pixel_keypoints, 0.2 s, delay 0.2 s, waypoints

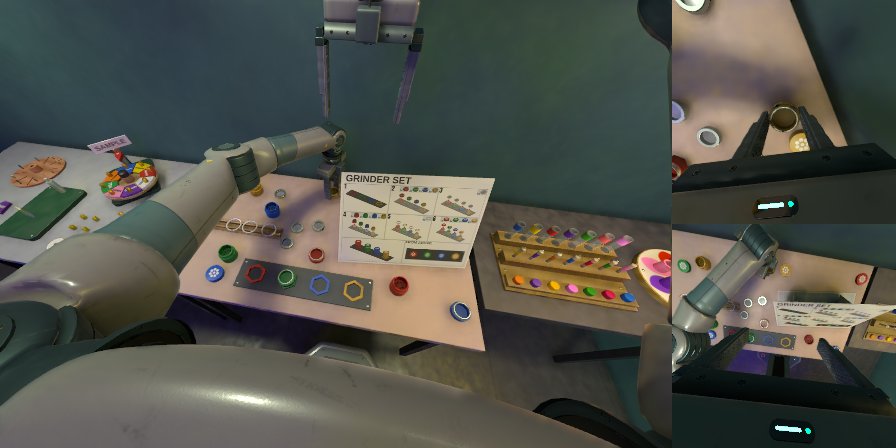R 50 -221 442, 0 57 82, 98 14 -10, 128. L -14 -134 926, 0 57 82, 49 -72 49, 55. Base. Head 10 55. Camera 1516, 0 -57 -82

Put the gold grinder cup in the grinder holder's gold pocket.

R531218500488327500562337500 L468424408476452417468468419 B500499500
